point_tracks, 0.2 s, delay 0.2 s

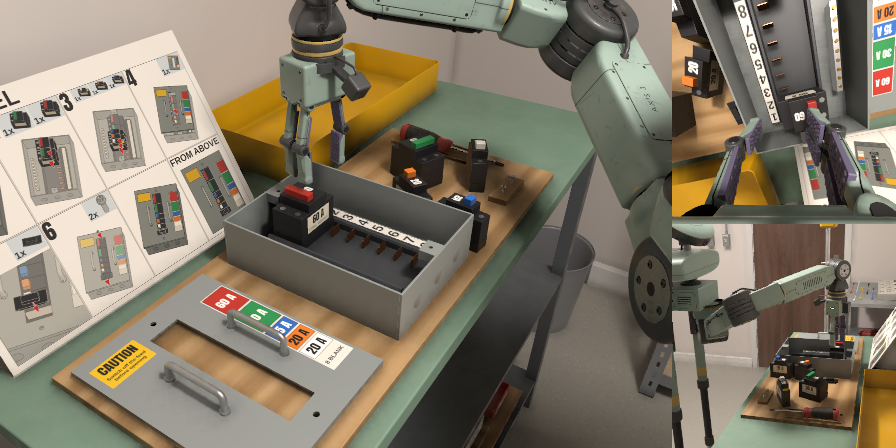R -24 -90 864, 0 83 56, -75 37 -55, 56. Base. Camera 548, 0 -83 -56
0: (316.6, 73.8, 0.797)
1: (338.4, 149.2, 0.886)
2: (295.9, 166.7, 0.843)
base: (0.000, 0.000, 0.000)

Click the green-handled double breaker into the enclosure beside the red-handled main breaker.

0: (361.9, 57.3, 0.847)
1: (385.7, 136.9, 0.918)
2: (333.4, 138.9, 0.912)
